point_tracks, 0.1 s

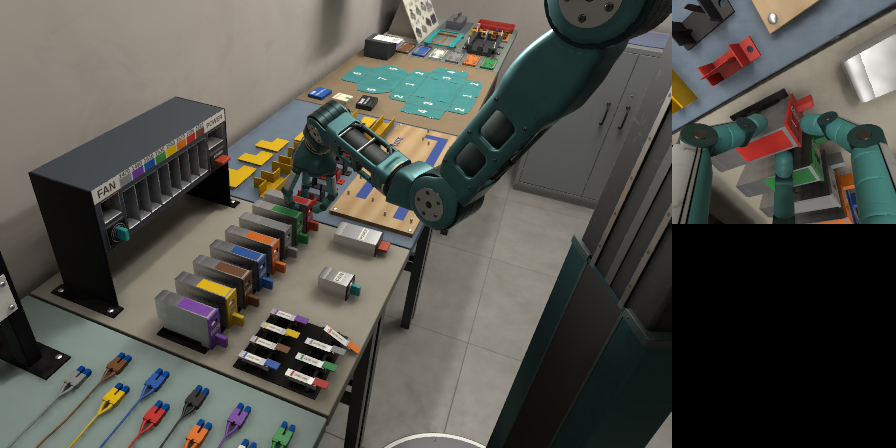R -66 -48 1112, -20 77 61, 12 64 -76, 37, tips 0 -27 153, 23 13 152, -23 13 152. Base. Camera 684, 7 -81 -58
0: (314.2, 154.0, 1.038)
1: (303.8, 193.2, 1.133)
2: (305.7, 208.9, 1.090)
3: (0.000, -0.027, 0.153)
4: (0.023, 0.013, 0.152)
5: (-0.023, 0.013, 0.152)
base: (0.000, 0.000, 0.000)

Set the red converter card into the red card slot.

0: (314.1, 155.3, 1.040)
1: (303.6, 194.2, 1.135)
2: (305.6, 210.1, 1.092)
4: (0.024, 0.013, 0.153)
5: (-0.023, 0.014, 0.152)
